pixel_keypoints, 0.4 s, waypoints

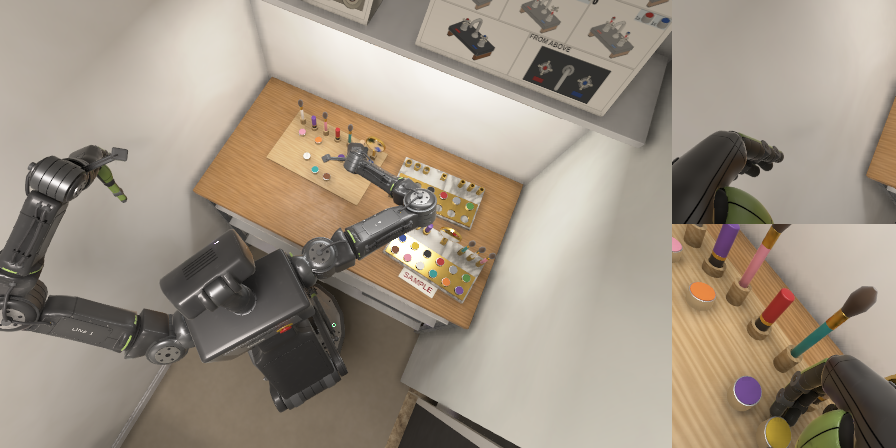R 63 -244 1427, 1 32 95, 11 -94 31, 25, tips 15 26 125, 24 66 126, 6 66 126, -10 40 66, -22 39 59. L -520 -110 852, 1 32 95, 47 83 -29, 96, tips 15 12 123, 21 -106 124, 4 -106 125, -13 -107 122, -28 -104 102. Base. Camera 1304, 0 -32 -95

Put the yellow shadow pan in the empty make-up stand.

R516381493514410495515401491t501511497i499495498m500495497r500500495l501501497 L245390500287459500272400500 B500500500
